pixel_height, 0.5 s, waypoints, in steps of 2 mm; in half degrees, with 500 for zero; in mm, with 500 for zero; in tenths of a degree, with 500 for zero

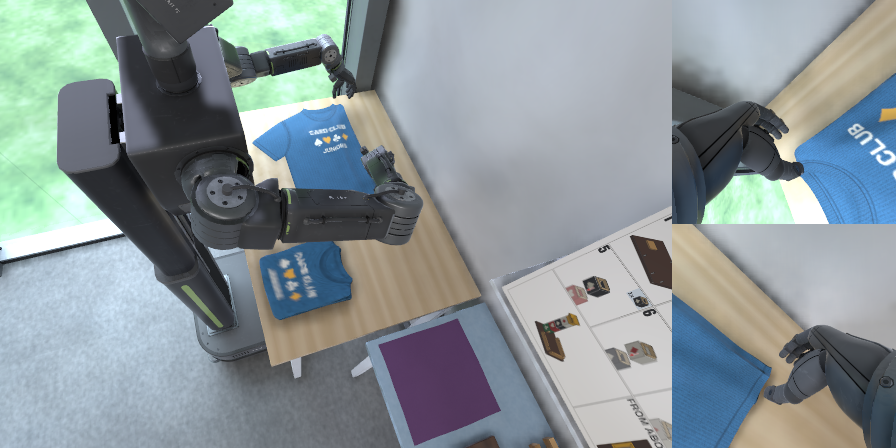R 234 921 615, -14 99 -4, 94 15 31, 44, tips 13 11 105, 17 68 105, 3 68 105, -11 68 103, -23 70 92. L 102 921 1027, -14 99 -5, -94 -15 -31, 44, tips 13 -11 104, 18 -68 105, 3 -68 105, -11 -68 103, -24 -70 92. Base. Camera 1803, 8 88 47, 100 -9 0

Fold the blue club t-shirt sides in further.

R337206427506483484505t500497500i500502500m500502500r500502500l500502500 L301108427506493484505t500503500i500498500m500498500r500498500l500498500 B500500500
